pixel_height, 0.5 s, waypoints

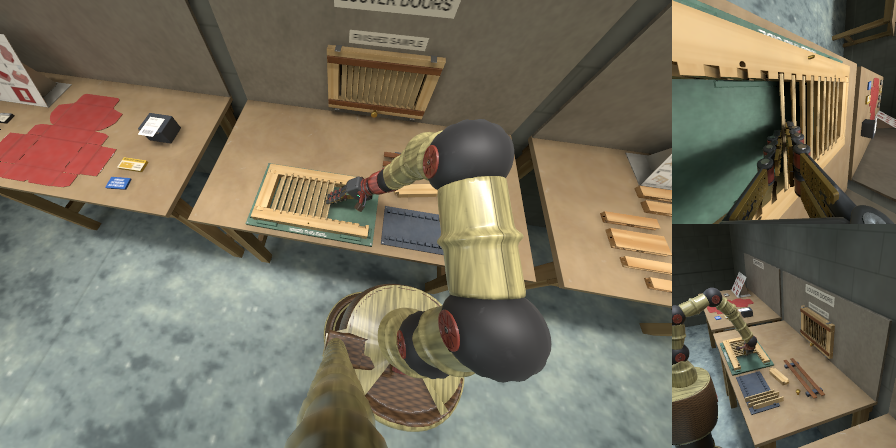R -16 807 468, -70 70 13, -69 -71 13, 5. Base. Head 11 66. Camera 846, 0 91 40, 100 0 0

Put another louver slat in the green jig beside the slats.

R331198039500500500515 B500500500
